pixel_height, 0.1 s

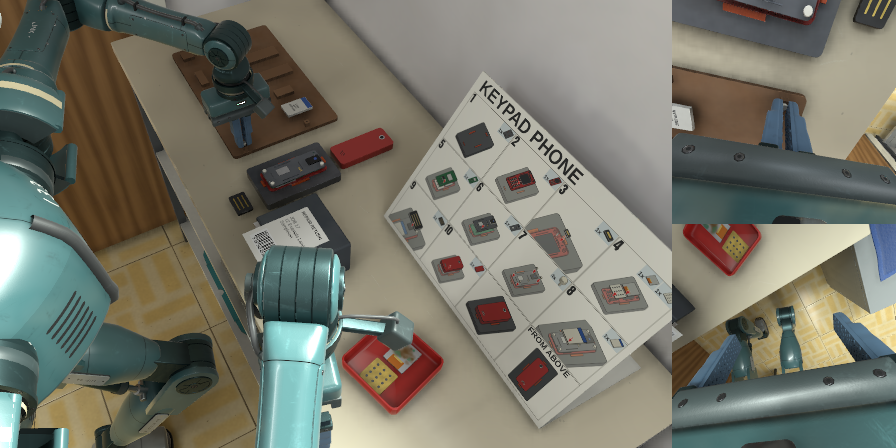R -27 621 248, 0 100 0, 21 0 -98, 110. L -171 808 804, 0 100 0, -88 0 -48, 5. Base. Camera 841, 0 80 60, 100 0 0

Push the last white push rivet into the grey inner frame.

L241135042500500500495
